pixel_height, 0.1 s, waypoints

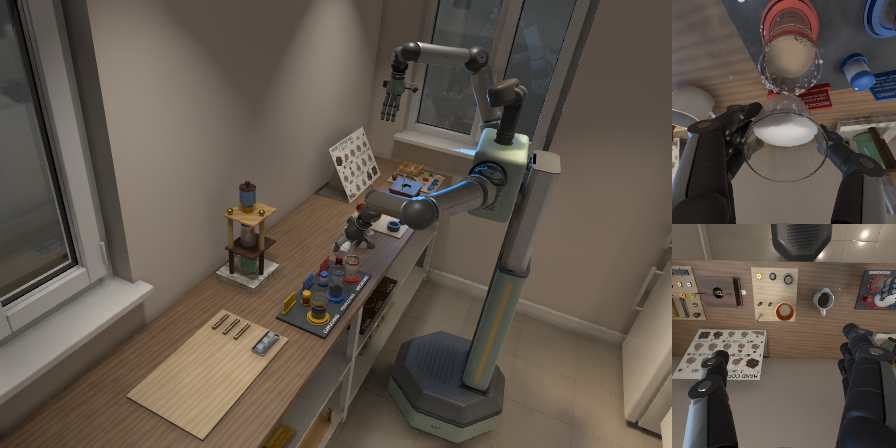R 301 637 2014, 0 100 0, -36 0 -93, 126, tips 0 -75 145, 23 74 147, 0 74 147, -23 74 147. L 126 1050 1581, -33 88 35, -72 0 -69, 65, tips 0 43 145, 23 -32 146, 0 -40 147, -23 -32 146. Base. Camera 1198, 5 52 85, 100 -9 0

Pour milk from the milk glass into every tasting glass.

R392112562500500500500 L343244149500500500486t500479496i500511498m500514498r500509498 B500500500
